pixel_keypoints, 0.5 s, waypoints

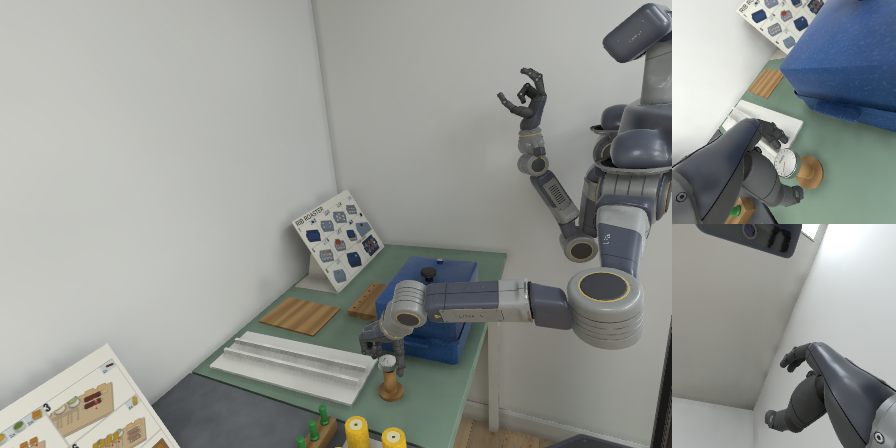R 495 -389 1106, -73 -68 -2, 64 -68 -36, 67, tips 15 6 124, 23 88 126, 6 88 125, -10 40 66, -22 39 60. L 118 313 906, 13 94 33, 52 22 -82, 66, tips 15 -6 125, 24 -87 126, 6 -87 125, -10 -40 66, -21 -39 60. Base. Camera 694, -13 -94 -33

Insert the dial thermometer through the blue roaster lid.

R706335500664308499687274501t500500500i500499500r500501500l500500500 L546635500561714507541691493t500492500i500508500m500509500r500500500l500500500 B500500500
